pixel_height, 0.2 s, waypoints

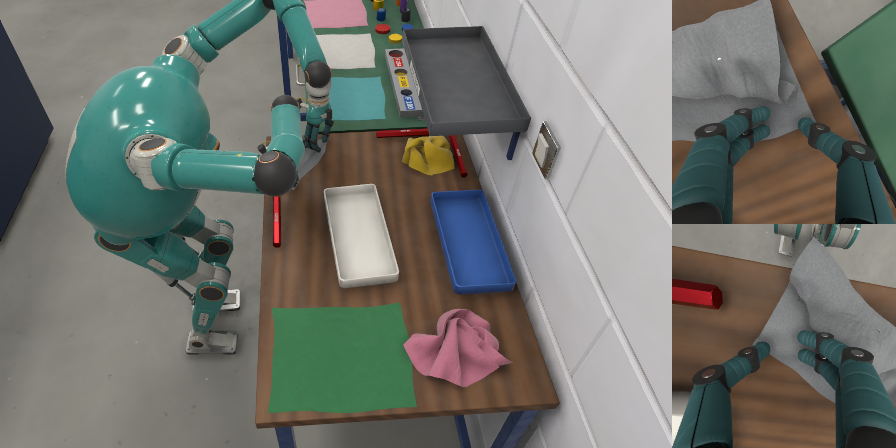R -137 1028 1128, -1 100 1, -27 -1 96, 30, tips 0 -24 145, 12 23 146, -12 23 146. L -58 1028 1284, -1 100 -1, 56 1 83, 30, tips 0 24 145, 12 -23 147, -12 -23 147. Base. Camera 1045, -1 74 68, 100 1 0

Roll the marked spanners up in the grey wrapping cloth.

R290177014500500500501t500500500i500499500m500499500 L319142015500500500501t500500501i500499500m500500500
